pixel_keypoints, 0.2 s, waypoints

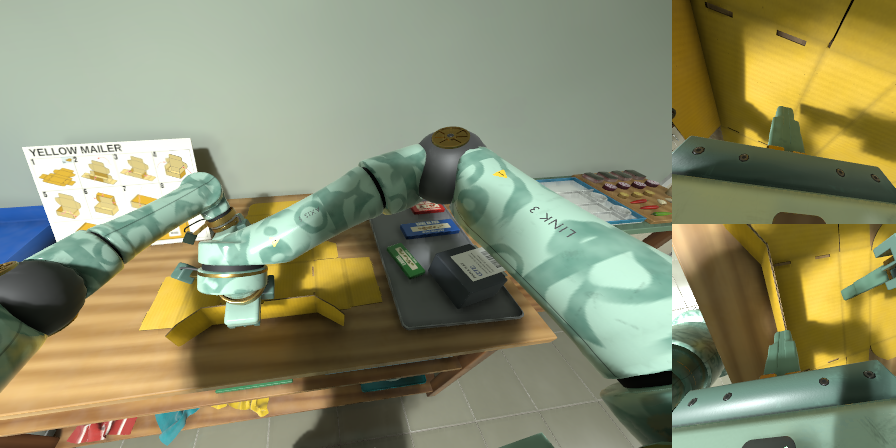R -168 156 449, -21 51 83, -13 -86 50, 0. L -220 99 596, 34 80 49, -15 -47 87, 0. Base. Head -13 42. Camera 516, 0 -74 -68

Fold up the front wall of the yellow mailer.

R429558507434605494434587504 L375487489403538502403547492 B500500500
